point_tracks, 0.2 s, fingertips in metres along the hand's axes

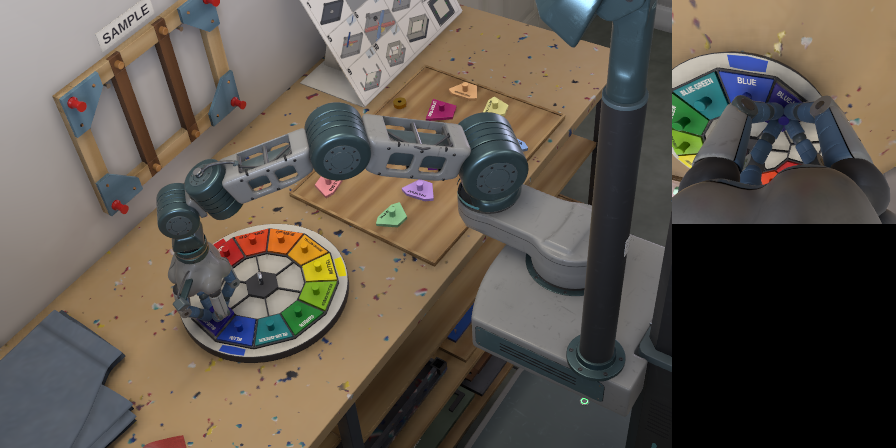R -226 158 1752, 13 69 71, -58 -53 62, 9, tips 0 -14 156, 13 0 156, 0 14 156, -15 0 156. Base. Camera 1388, -13 -68 -72
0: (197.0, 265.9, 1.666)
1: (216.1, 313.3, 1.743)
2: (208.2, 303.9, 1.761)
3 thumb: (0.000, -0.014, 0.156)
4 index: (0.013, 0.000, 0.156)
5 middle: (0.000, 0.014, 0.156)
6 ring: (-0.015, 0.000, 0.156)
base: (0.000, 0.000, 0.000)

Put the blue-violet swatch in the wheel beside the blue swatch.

0: (197.7, 268.3, 1.671)
1: (215.5, 314.0, 1.750)
2: (210.2, 307.5, 1.763)
3 thumb: (0.000, -0.009, 0.153)
4 index: (0.005, 0.000, 0.151)
5 middle: (0.000, 0.006, 0.151)
6 ring: (-0.006, 0.000, 0.151)
